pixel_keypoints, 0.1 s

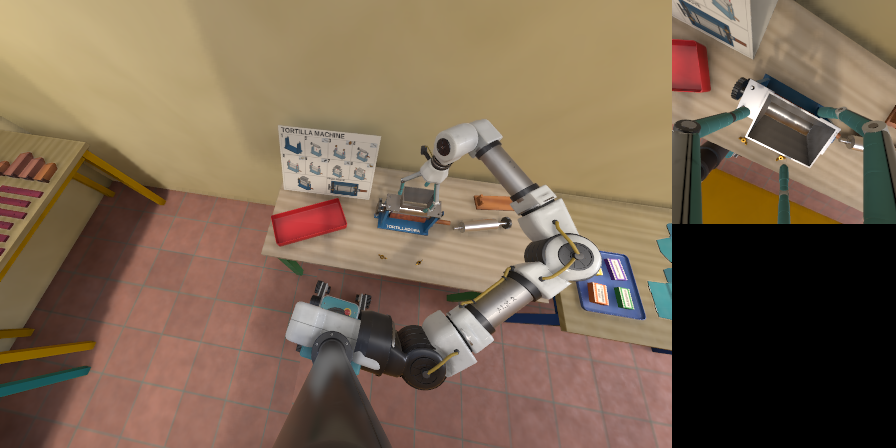R 314 -109 863, 0 37 93, 98 17 -7, 116, tips 0 -65 199, 56 32 200, -56 32 200. Base. Camera 1019, -1 -36 -93

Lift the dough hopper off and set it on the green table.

R590435520560455517598464518t500499500i500500500m500500500 B500500500
